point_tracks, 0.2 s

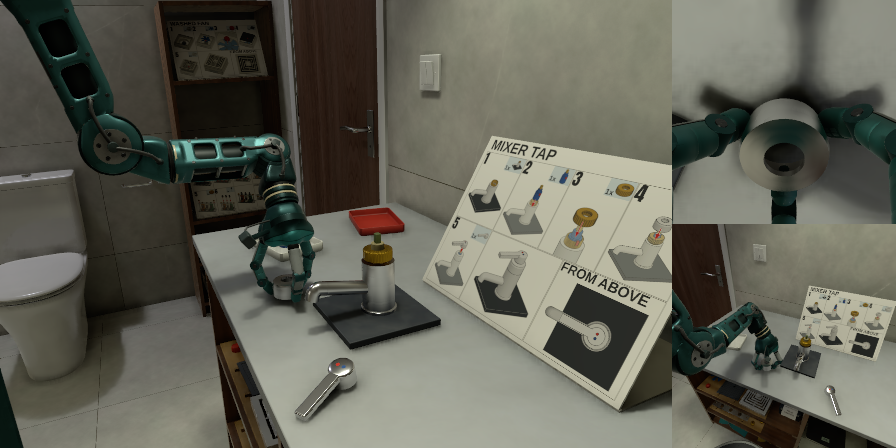R -85 116 912, 4 95 31, -38 -27 88, 46, tips 0 -34 152, 29 17 152, -23 13 149. Camera 1229, -4 -95 -31
0: (284.2, 223.9, 0.875)
1: (294.5, 293.1, 0.883)
2: (283.7, 279.5, 0.941)
3: (0.000, -0.034, 0.152)
4: (0.029, 0.017, 0.152)
5: (-0.023, 0.013, 0.149)

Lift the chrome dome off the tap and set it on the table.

0: (284.2, 228.4, 0.878)
1: (293.3, 295.6, 0.892)
2: (285.0, 284.9, 0.937)
3: (0.000, -0.020, 0.147)
4: (0.011, 0.006, 0.144)
5: (-0.009, 0.006, 0.143)
